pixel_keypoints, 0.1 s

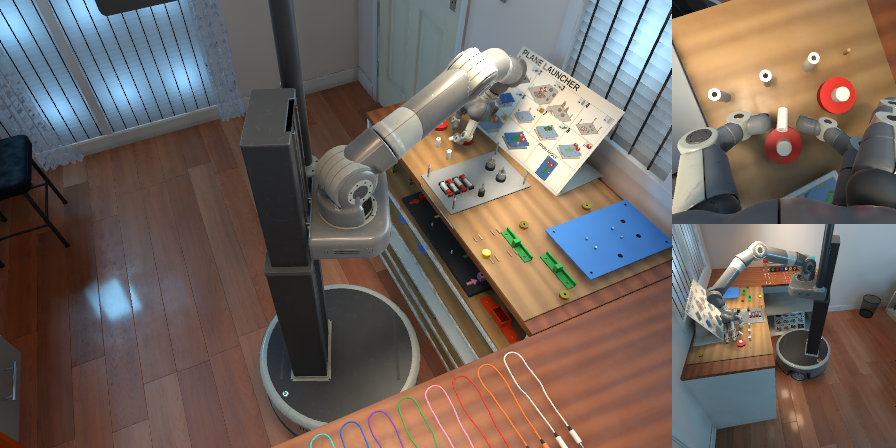R 411 -316 1711, -43 55 72, 3 -79 62, 31, tips 0 -28 157, 30 122 160, 0 26 160, -30 123 159. Base. Camera 1955, -5 -65 -76

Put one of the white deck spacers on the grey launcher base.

R639328502618373501616355504t500500501i500504496m500500500r500503497
